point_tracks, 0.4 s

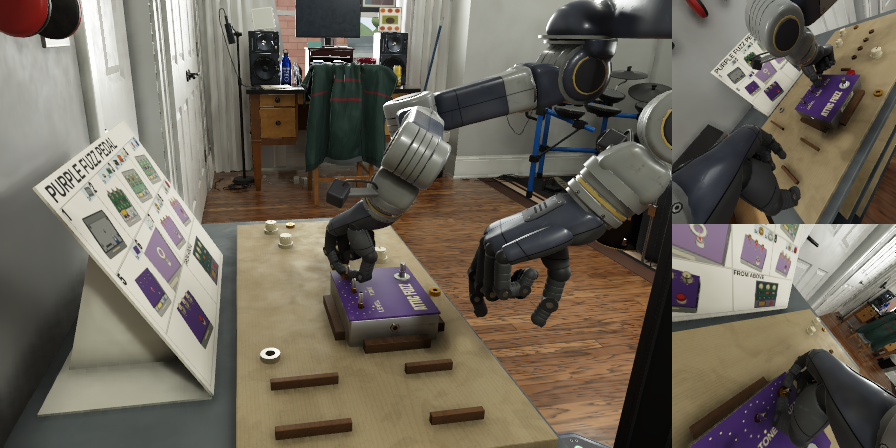R 19 84 794, 0 95 32, -60 -26 76, 5, tips 17 33 106, 18 60 108, 6 45 63, -10 43 56, -22 41 51. L 186 91 559, -3 94 35, 97 12 -23, 28, tips 15 -17 124, 15 -76 125, 6 -43 74, -10 -40 66, -21 -39 59. Base. Camera 405, 1 -94 -34
0: (348.4, 202.7, 0.756)
1: (352.8, 281.0, 0.785)
2: (342.8, 275.6, 0.804)
3: (0.017, 0.033, 0.106)
4: (0.018, 0.060, 0.108)
5: (0.006, 0.045, 0.063)
6: (-0.010, 0.043, 0.056)
7: (-0.022, 0.041, 0.051)
10: (526.8, 201.7, 0.517)
11: (532.2, 311.6, 0.553)
12: (486.0, 304.7, 0.564)
13: (0.015, -0.017, 0.124)
14: (0.015, -0.076, 0.125)
15: (0.006, -0.043, 0.074)
16: (-0.010, -0.040, 0.066)
17: (-0.021, -0.039, 0.059)
base: (0.000, 0.000, 0.000)

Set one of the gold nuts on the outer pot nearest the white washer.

0: (348.8, 203.2, 0.756)
1: (351.9, 281.0, 0.786)
2: (345.1, 276.2, 0.803)
3: (0.018, 0.038, 0.103)
4: (0.020, 0.053, 0.104)
5: (0.006, 0.045, 0.062)
6: (-0.010, 0.044, 0.056)
7: (-0.021, 0.041, 0.051)
10: (526.6, 201.9, 0.517)
11: (531.9, 311.7, 0.553)
12: (485.8, 304.9, 0.564)
13: (0.015, -0.018, 0.124)
15: (0.006, -0.043, 0.075)
